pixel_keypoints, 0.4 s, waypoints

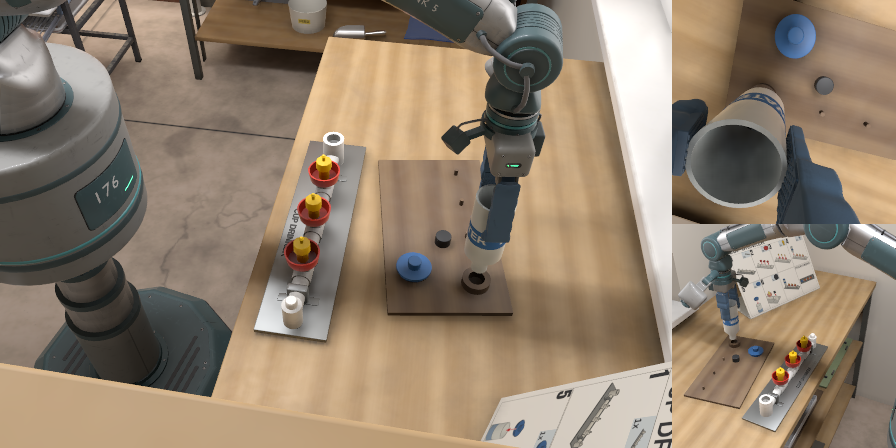R 218 -32 878, 1 67 74, 4 -74 67, 59. Base. Camera 795, 0 -66 -75

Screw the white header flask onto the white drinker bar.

R634281521636406526608364512 B501500500
